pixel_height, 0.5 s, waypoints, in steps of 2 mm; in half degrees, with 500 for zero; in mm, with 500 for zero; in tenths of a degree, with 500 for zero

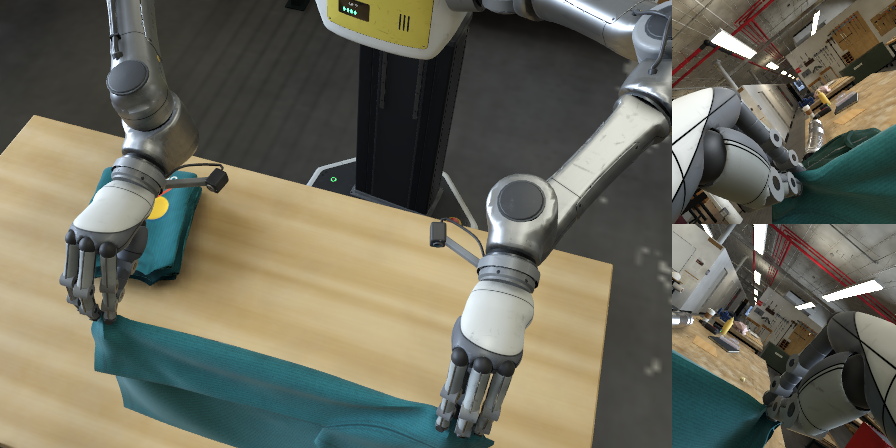R -271 716 411, -21 74 -64, -23 -67 -70, 0, tips 17 44 134, 25 51 135, 7 53 136, -11 51 131. L 124 714 279, -19 79 -59, 25 62 75, 0, tips 17 -43 135, 27 -56 136, 6 -55 137, -11 -51 131. Base. Camera 1908, 0 80 60, 100 0 0

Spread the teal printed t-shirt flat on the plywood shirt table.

R114302589501500499501t505538479i492478489m498486492r500500500 L456407590501500500500t506458477i493525488m500514492r500500500 B500500500
